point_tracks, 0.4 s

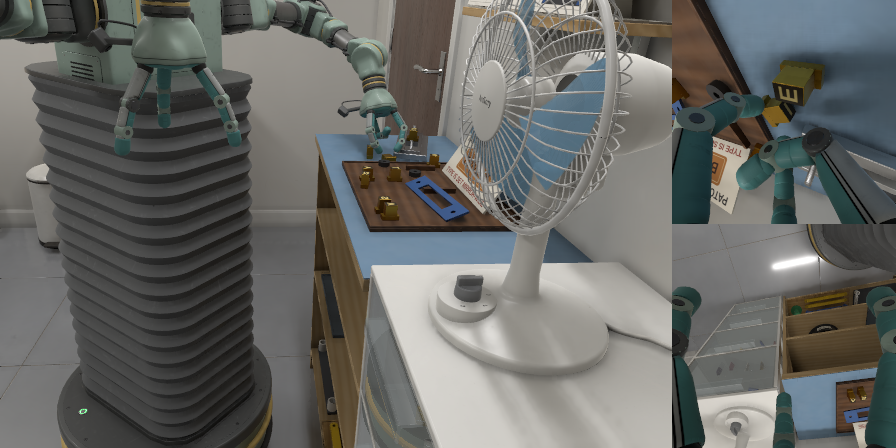R -220 -124 717, -6 91 41, 55 -31 77, 142, tips 0 -82 147, 71 41 147, -71 41 147. L 124 -189 1326, 16 98 -6, -38 12 92, 40, tips 0 -27 99, 25 -14 146, -25 -14 146. Base. Camera 391, 5 -91 -41
0: (167.3, 39.1, 0.668)
1: (122.4, 143.5, 0.655)
2: (217.1, 122.0, 0.780)
3: (0.000, -0.082, 0.147)
4: (0.071, 0.041, 0.147)
5: (-0.071, 0.041, 0.147)
10: (376.1, 101.7, 1.334)
11: (378.6, 150.8, 1.354)
12: (389.7, 144.9, 1.299)
13: (0.000, -0.027, 0.099)
14: (0.025, -0.014, 0.146)
15: (-0.025, -0.014, 0.146)
base: (0.000, 0.000, 0.000)

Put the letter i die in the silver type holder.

0: (167.2, 39.0, 0.668)
1: (122.4, 143.5, 0.655)
2: (217.1, 121.9, 0.780)
10: (376.5, 109.4, 1.336)
11: (379.1, 158.3, 1.356)
12: (390.0, 152.7, 1.301)
13: (0.000, -0.028, 0.101)
14: (0.024, -0.014, 0.146)
